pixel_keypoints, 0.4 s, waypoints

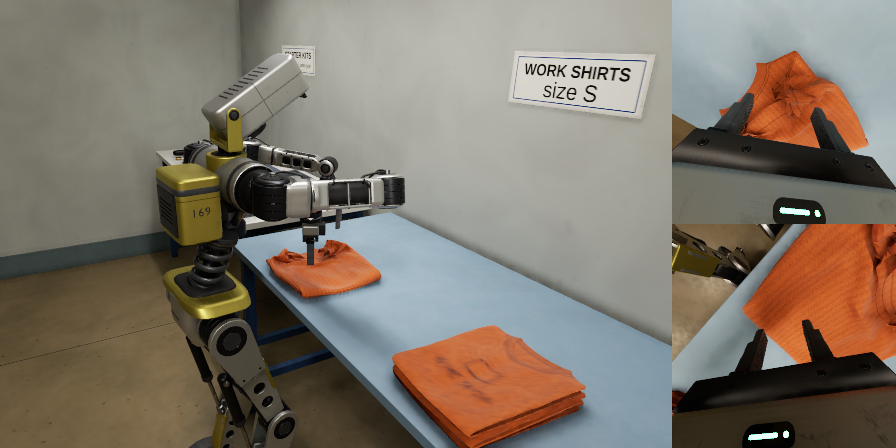R -79 102 1505, -2 94 34, -5 -34 94, 50. L -34 -3 1762, -3 94 35, 88 18 -43, 80. Base. Camera 724, 2 -94 -34

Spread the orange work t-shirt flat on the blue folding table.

R475494497475556497475542497 L496451491508504490484495493 B500500520
